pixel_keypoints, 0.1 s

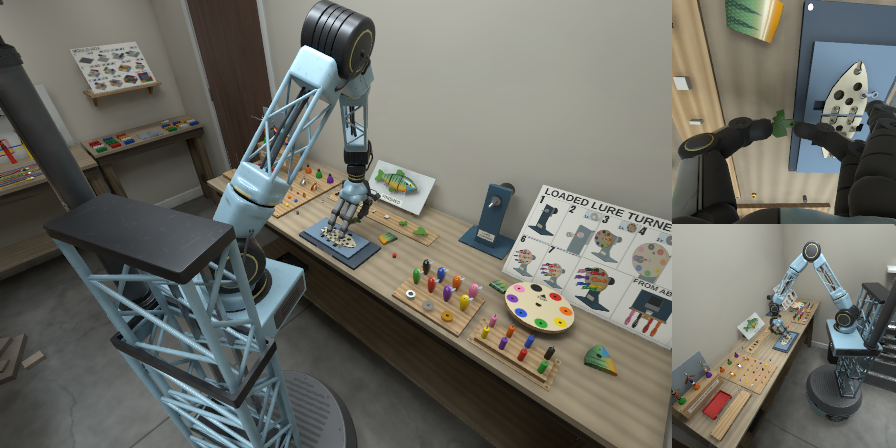R 76 -14 1232, 2 82 57, -70 42 -57, 25, tips 0 -26 157, 30 111 167, 0 22 160, -30 110 167. Base. Camera 773, -4 -81 -59

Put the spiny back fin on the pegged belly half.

R509460490511498486506503492t500502499i500501500m500497499r500500500
